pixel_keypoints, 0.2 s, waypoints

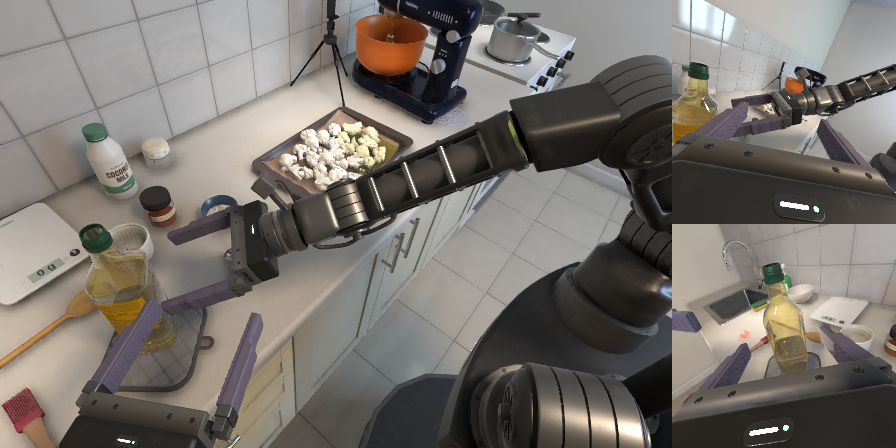R -228 65 541, -94 33 7, -21 -74 64, 110. L -148 106 416, 17 -68 72, 99 10 -14, 110. Camera 653, 7 -67 -74

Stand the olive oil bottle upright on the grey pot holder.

R429518497350618498353508498 L308818500422654500312631500
